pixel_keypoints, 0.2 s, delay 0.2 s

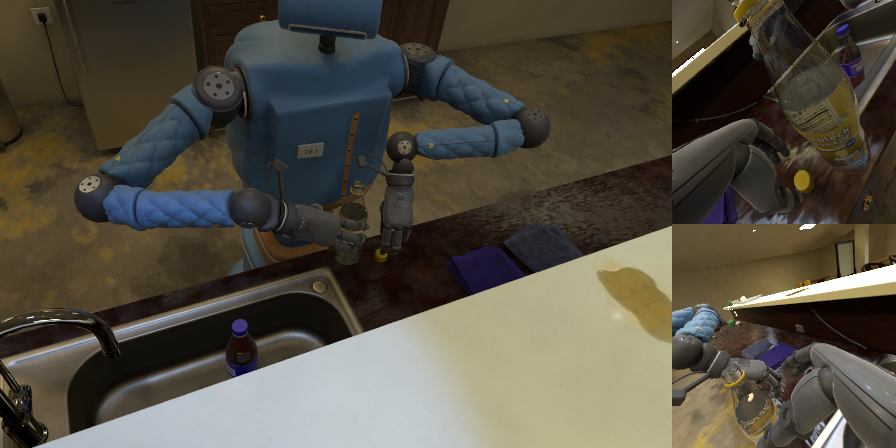R 8 -7 1049, 36 -4 93, 85 43 -31, 92, tips 17 -8 123, 28 100 124, 6 101 124, -17 101 121. L 118 37 1187, -10 70 71, -6 -72 69, 46, tips 17 -16 123, 26 -78 125, 6 -78 124, -13 -40 67. Camera 923, 10 -70 -71

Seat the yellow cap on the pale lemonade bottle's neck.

R485490505486471504528503506t500499500i500500500m500500500r500500500 L558467500547505502550539498t501500500i500500500m500499500r500500499
